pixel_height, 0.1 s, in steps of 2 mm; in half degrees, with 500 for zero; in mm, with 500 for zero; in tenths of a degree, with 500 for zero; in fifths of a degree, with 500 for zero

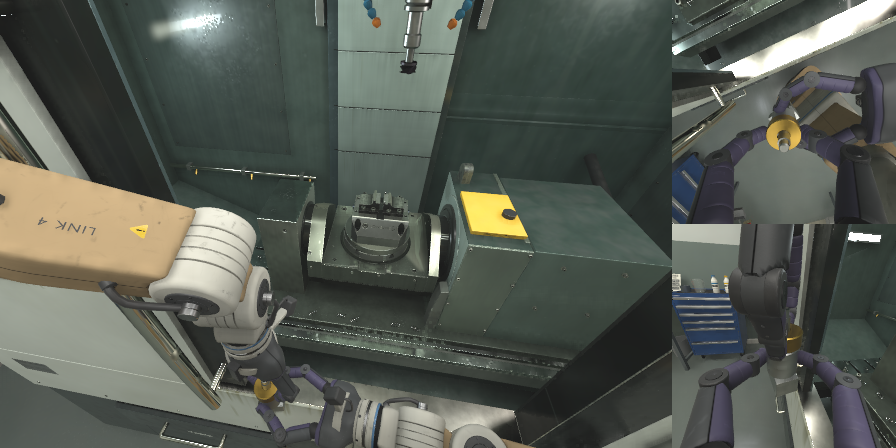R -105 527 191, -94 16 31, 31 0 95, 28, tips 0 -24 146, 0 20 144. L -109 495 190, 0 100 0, 87 0 -49, 32, tips 0 24 145, 0 -24 146. Base. Head -15 40. Camera 1628, 0 64 77, 100 0 0

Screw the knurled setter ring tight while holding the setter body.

R272393550500498500485t500517493i500478491 L266385567500502500485t500469485i500545474 B500500500
